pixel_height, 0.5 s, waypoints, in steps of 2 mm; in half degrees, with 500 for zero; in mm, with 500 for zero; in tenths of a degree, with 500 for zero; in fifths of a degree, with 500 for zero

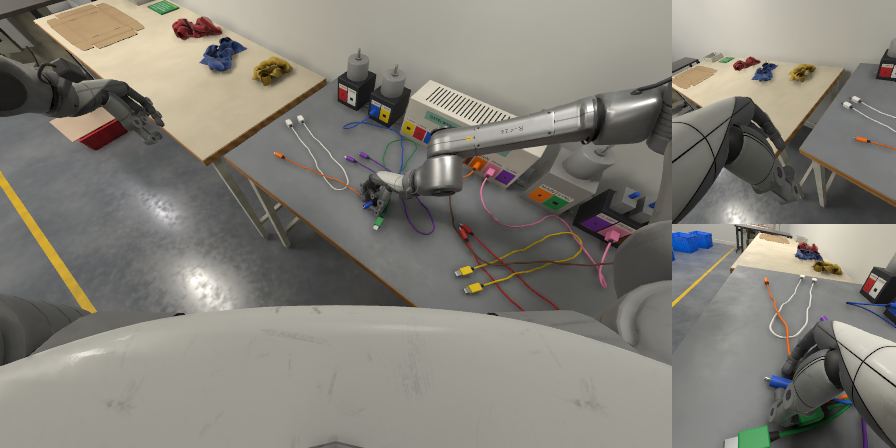R 95 565 366, -35 91 -20, -50 0 87, 10, tips 17 32 122, 19 69 124, 7 47 80, -11 43 71. L -387 341 414, 33 94 9, 26 0 -97, 13, tips 16 -30 122, 18 -71 124, 6 -47 80, -11 -43 71. Base. Head 0 62. Camera 1389, 0 88 47, 100 0 0

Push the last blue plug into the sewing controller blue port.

R367205409500500500490t501507501i500492500m500500500r500500500 L160130524500500500501t500501500i500501500m500500500r500500500 B500500500
